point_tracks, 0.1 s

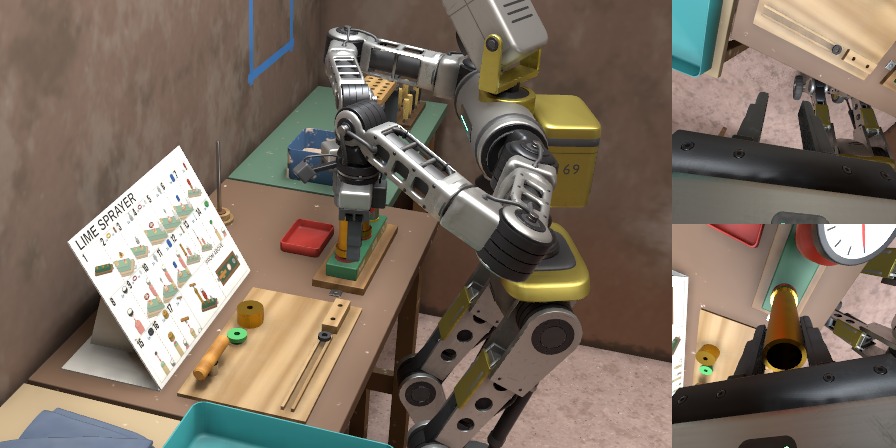R 27 -51 1882, -4 88 47, 94 -13 32, 37. L 29 35 1491, -4 88 47, 9 -47 88, 36. Base. Camera 1021, 4 -88 -47
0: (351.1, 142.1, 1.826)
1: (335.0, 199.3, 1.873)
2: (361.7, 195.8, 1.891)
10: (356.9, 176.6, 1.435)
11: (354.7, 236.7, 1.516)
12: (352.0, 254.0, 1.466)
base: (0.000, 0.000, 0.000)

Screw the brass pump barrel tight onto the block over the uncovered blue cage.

0: (351.0, 141.6, 1.825)
1: (337.5, 198.4, 1.874)
2: (359.2, 195.7, 1.889)
10: (357.0, 176.6, 1.435)
11: (354.8, 236.7, 1.516)
12: (352.0, 254.1, 1.466)
